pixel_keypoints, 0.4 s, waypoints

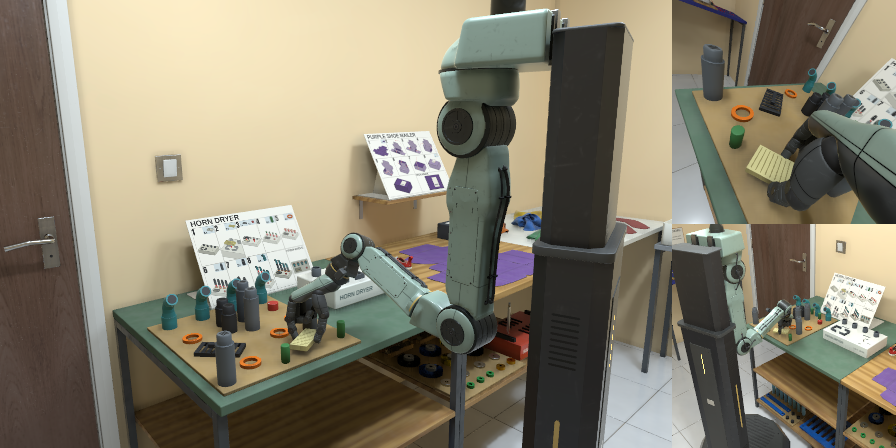R -78 285 1294, -5 100 1, -94 -5 33, 25, tips 19 25 149, 20 84 150, 8 53 87, -13 49 77. Base. Camera 584, -2 -98 -21

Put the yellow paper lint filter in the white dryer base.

R471551490474622492463620488t501511498i501487497m500500495r500500496 B500500500
